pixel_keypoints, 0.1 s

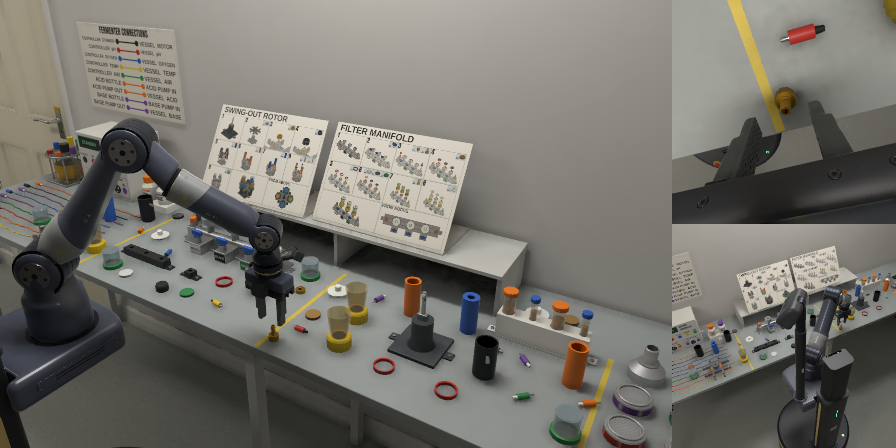R -154 221 1371, 1 90 43, 84 23 -49, 47. Base. Camera 853, -1 -90 -43

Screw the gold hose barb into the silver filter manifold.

R433585508425643507447656508 B500500500
